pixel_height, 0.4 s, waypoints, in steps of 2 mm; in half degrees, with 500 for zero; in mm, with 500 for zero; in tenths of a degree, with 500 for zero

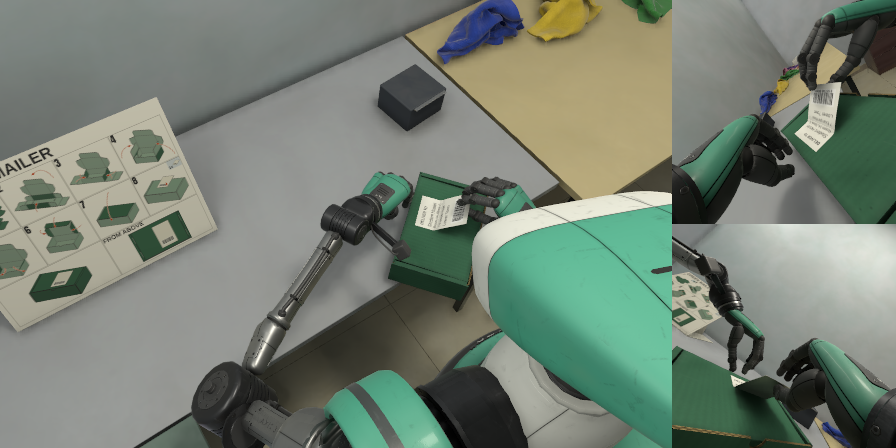R 276 851 567, -64 57 51, -46 -82 33, 13, tips 15 34 124, 21 62 126, 4 62 125, -13 62 122, -27 64 109. L 151 893 593, 25 91 32, -56 40 -72, 12, tips 12 -30 126, 21 -57 126, 4 -57 125, -12 -58 122, -28 -60 109. Base. Camera 1777, 2 85 52, 100 -2 0

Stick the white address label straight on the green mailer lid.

R488193471492493493497t498502499m500500500l500499500 L398206441500501500494t503494499i500500500m500500501r500500500 B499500500
